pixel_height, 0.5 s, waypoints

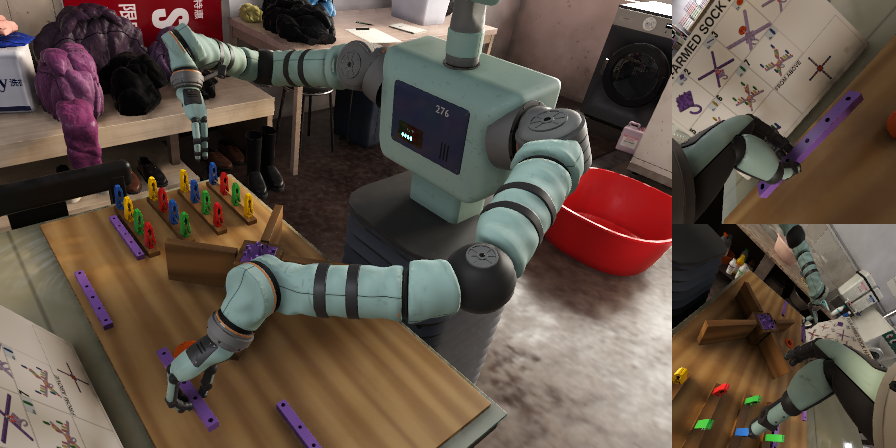R -243 476 972, 0 100 0, 31 0 -95, 81, tips 13 -10 103, 18 89 104, 3 90 105. L -147 629 466, -1 100 0, 81 1 59, 11, tips 13 -27 105, 18 -52 106, 3 -51 105. Base. Camera 703, 5 55 83, 100 -9 0

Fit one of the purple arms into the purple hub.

R199144227t500500500i500500500 L219315126503526501489t499489497i500507497m500504498 B500500500
